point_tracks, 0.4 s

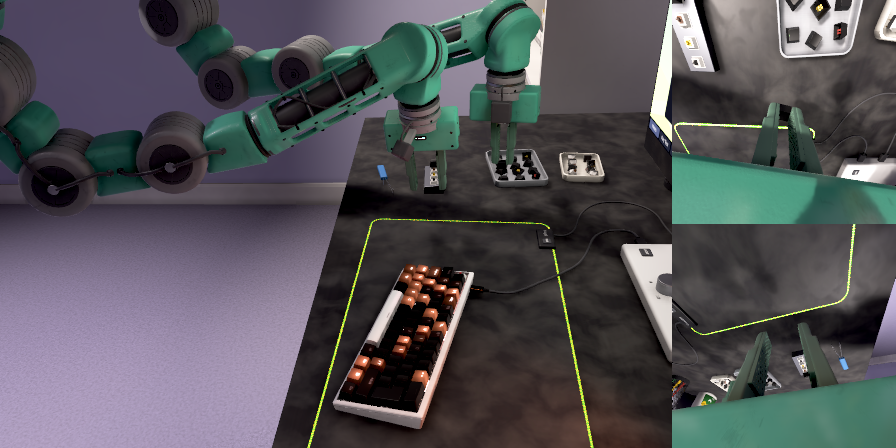R 155 -63 1079, 18 75 63, -97 2 26, 36. L 296 -106 1148, 9 87 48, 93 11 -36, 13. Base. Camera 561, -7 -87 -49
0: (420.5, 124.7, 1.004)
1: (444.5, 185.0, 1.072)
2: (410.9, 186.1, 1.087)
10: (504.0, 98.1, 1.091)
11: (511.1, 163.9, 1.142)
12: (491.9, 162.5, 1.154)
base: (0.000, 0.000, 0.000)

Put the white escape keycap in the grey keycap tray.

0: (425.5, 110.9, 1.088)
1: (443.5, 163.5, 1.168)
2: (419.6, 165.1, 1.177)
10: (513.6, 87.7, 1.152)
11: (515.2, 150.4, 1.207)
12: (504.1, 149.5, 1.214)
